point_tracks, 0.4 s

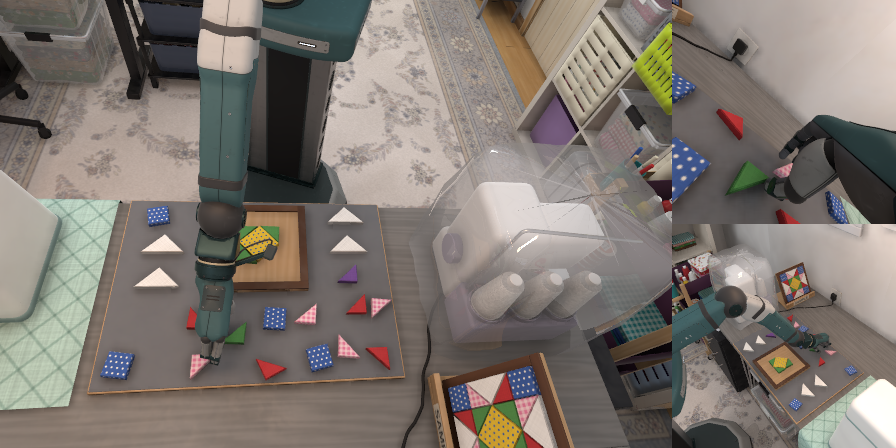R -206 214 720, -17 72 67, -2 68 -74, 20, tips 15 22 124, 15 71 125, 7 44 74. Base. Camera 782, 14 -54 -83
0: (215.8, 304.7, 0.640)
1: (220.3, 335.0, 0.735)
2: (215.1, 355.4, 0.706)
3: (0.015, 0.022, 0.124)
4: (0.015, 0.071, 0.125)
5: (0.007, 0.044, 0.074)
base: (0.000, 0.000, 0.000)

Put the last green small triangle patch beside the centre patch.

0: (226.1, 303.0, 0.632)
1: (222.7, 328.9, 0.729)
2: (221.0, 350.2, 0.703)
